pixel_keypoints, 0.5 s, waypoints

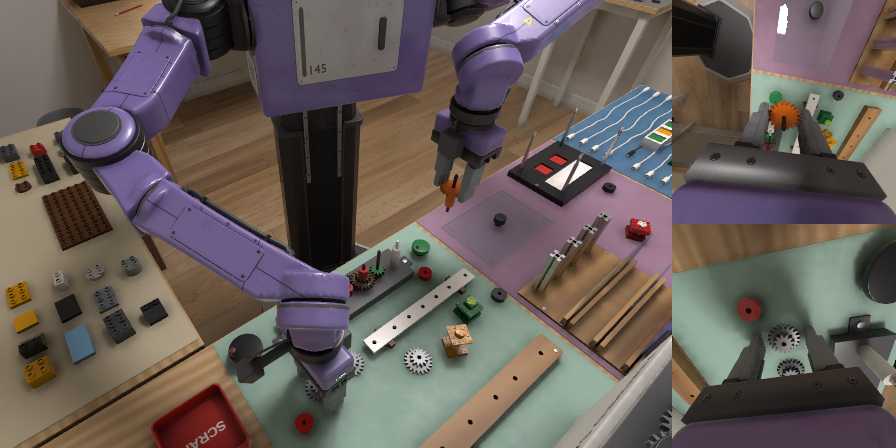R -24 234 600, 1 71 71, -62 -55 56, 56. L 197 -65 685, 0 70 71, 60 57 -56, 42. Base. Camera 1404, 0 -71 -71

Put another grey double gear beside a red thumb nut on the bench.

R479650445498749454467691453 L633346500629454504604430496 B500500500
